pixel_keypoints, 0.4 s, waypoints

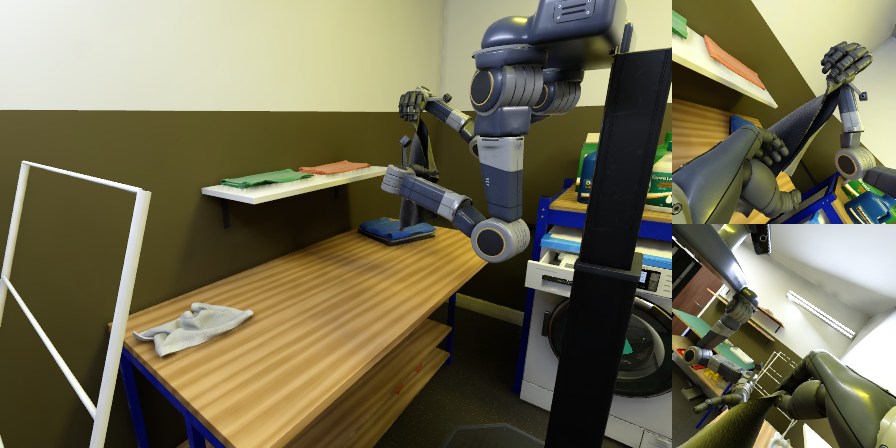R 259 -347 1168, -22 89 -39, -29 -45 -85, 0, tips 14 40 125, 19 53 126, 5 51 125, -13 47 121, -27 49 109. L 290 -166 1123, 89 -5 46, 46 23 -86, 50, tips 15 -15 124, 21 -80 125, 4 -79 125, -13 -80 122, -28 -82 109. Base. Camera 1354, -3 -96 -28

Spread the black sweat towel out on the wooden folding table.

R582301500t504532484i500480492m500492496r500500500l500500500 L565419493605422489587418497t500500500i500500500m500500500r500500500l500500500 B500500500
